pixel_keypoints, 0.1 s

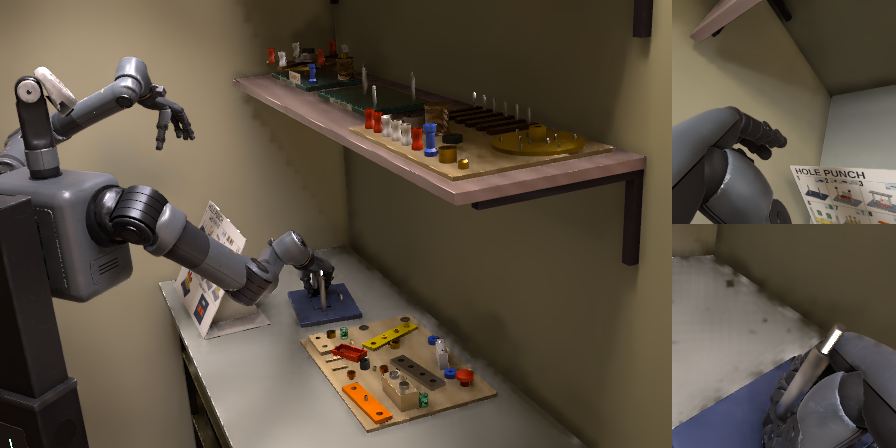R -59 183 2287, -5 84 55, 78 -30 54, 16, tips 17 30 124, 25 63 124, 6 62 125, -14 43 57. L -436 -226 2152, 7 94 33, -49 32 -81, 96, tips 17 13 122, 29 -106 123, 6 -107 125, -18 -107 121. Base. Camera 1779, -7 -94 -33

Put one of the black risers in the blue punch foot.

R480543500475596502481591498t500508498i500497499m500495498r500500500 L332308500 B500500500
